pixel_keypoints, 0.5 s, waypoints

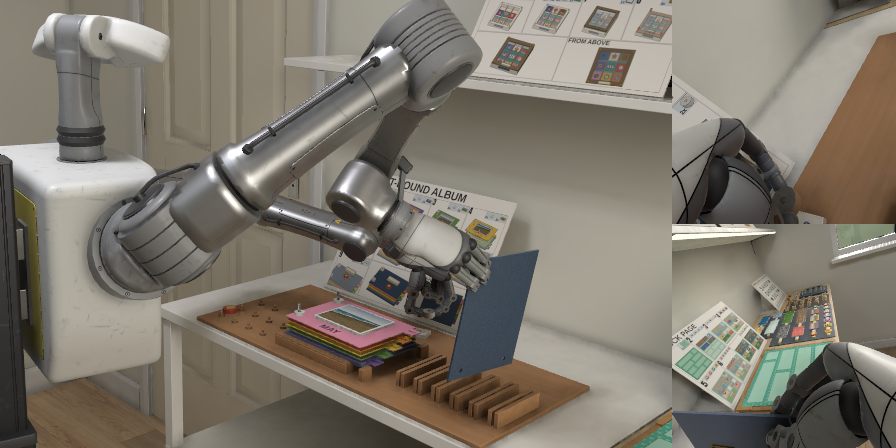R 222 73 1421, 56 50 66, 63 27 -73, 0, tips 17 43 133, 25 57 135, 6 57 135, -11 55 130. L 187 183 1827, -2 96 27, -97 4 -23, 10, tips 17 -32 122, 18 -69 123, 7 -48 68, -11 -46 61. Base. Camera 697, 3 -97 -26

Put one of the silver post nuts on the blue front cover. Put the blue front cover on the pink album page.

R563482532584519543592529546t505537480i495479489m499490495r500496498 L541513517533597517542596515t500494499i501506497m500500500r500501501 B500500500
